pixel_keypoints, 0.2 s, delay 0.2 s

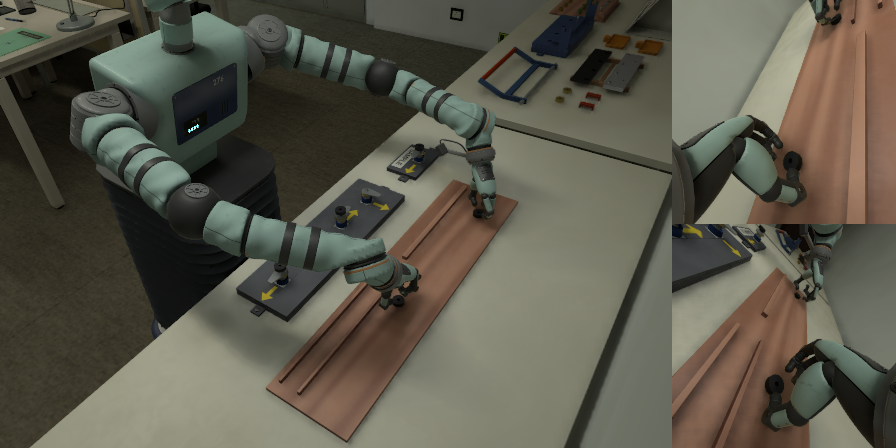R 124 146 1026, 5 76 65, 79 -42 44, 21, tips 14 16 91, 14 63 91, 5 37 62. L 329 -27 1216, 4 76 65, -26 -61 74, 20, tips 14 -16 91, 14 -62 91, 5 -36 62. Base. Camera 795, -5 -76 -65

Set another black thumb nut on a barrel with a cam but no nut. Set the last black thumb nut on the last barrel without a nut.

R564552510553626508571609510t499500500i500500500m500500500 L648424508637481505644495509i500500500m500500500 B500500500
